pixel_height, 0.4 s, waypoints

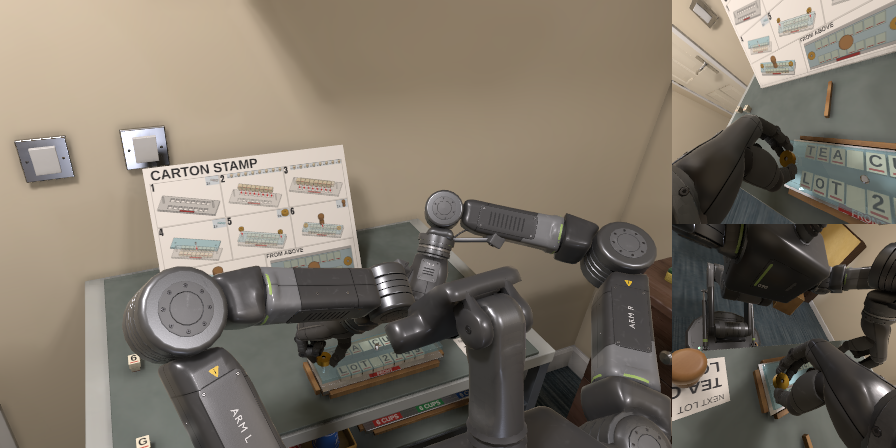R 191 666 732, 0 100 -1, -36 -1 -93, 16, tips 13 32 123, 23 64 125, 5 62 124, -10 40 62, -21 40 57. L 3 663 654, -1 100 0, 88 1 -48, 17, tips 17 -30 124, 24 -61 125, 6 -62 125, -10 -40 64, -21 -39 57. Base. Camera 723, 2 52 85, 100 -4 0

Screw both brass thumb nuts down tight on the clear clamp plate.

R425328058501600500485t505523492i498489496m500491496r500500497l500500497 L322355060500599499485t500478492i498512496m500512495r500500496l501500496 B499500500
